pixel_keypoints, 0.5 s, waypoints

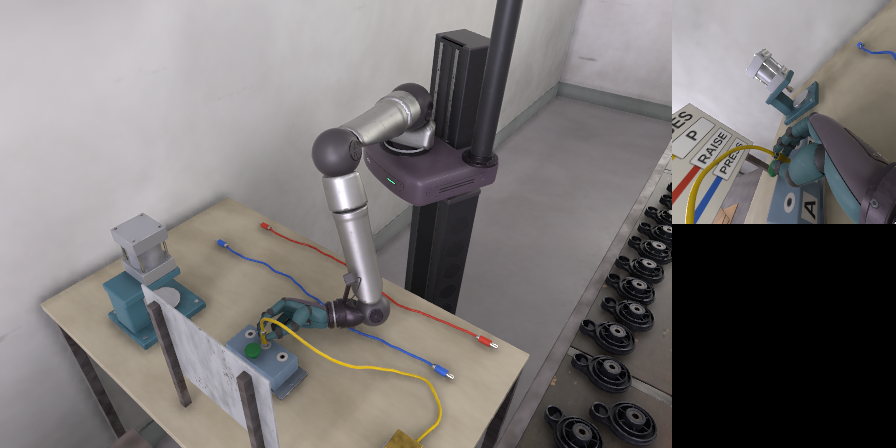R -145 223 1004, -70 46 -55, -71 -40 58, 9, tips 15 31 124, 24 54 126, 7 57 125, -10 43 56, -22 41 51. Base. Camera 861, -1 -80 -60

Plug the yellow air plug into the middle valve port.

R471615502433665505427657500t502521493i497491496m499490495r500499500l501500500
